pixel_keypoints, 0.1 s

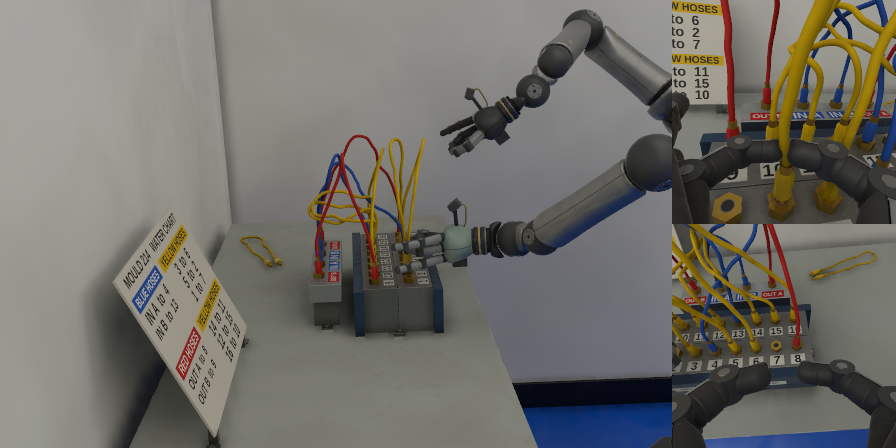R 268 -170 1897, -79 58 21, 2 -31 95, 17, tips 0 -18 129, 23 102 129, 0 17 131, -23 102 129. L 143 45 1713, -97 6 22, 20 -31 93, 1, tips 0 11 128, 23 -77 145, 0 -8 129, -23 -88 141. Base. Camera 726, -5 -95 -30

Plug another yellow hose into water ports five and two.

R654345500613394502611390498t500500500i500501500m500500500r500500500 L623534502566537500566540504t500484489i500500501m500525481r500499499 B500500500
